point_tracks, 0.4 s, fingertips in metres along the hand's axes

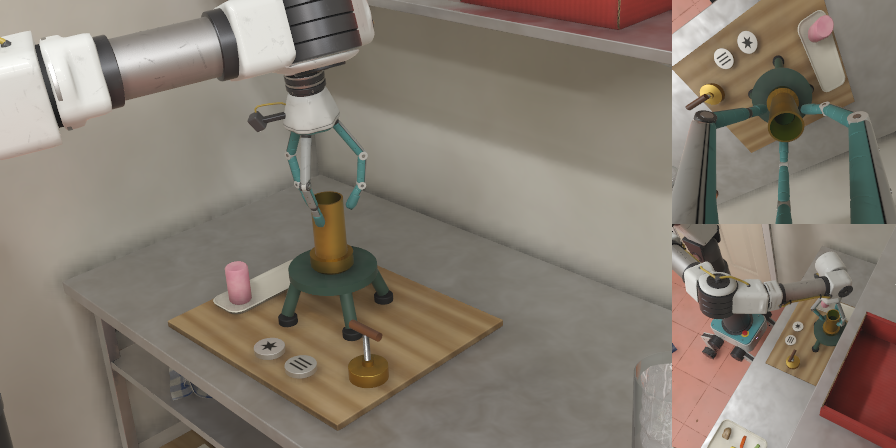R -14 -25 1584, 14 85 50, 28 -52 81, 59, tips 0 -36 199, 31 18 199, -32 18 199. Camera 873, -8 -90 -44
0: (314.2, 138.3, 1.524)
1: (318.5, 220.0, 1.552)
2: (333.1, 194.3, 1.616)
3 thumb: (0.000, -0.036, 0.199)
4 index: (0.031, 0.018, 0.199)
5 middle: (-0.032, 0.018, 0.199)

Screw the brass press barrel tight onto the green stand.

0: (314.4, 138.4, 1.524)
1: (319.6, 218.6, 1.555)
2: (332.4, 195.6, 1.613)
3 thumb: (0.000, -0.032, 0.199)
4 index: (0.028, 0.016, 0.199)
5 middle: (-0.028, 0.016, 0.199)
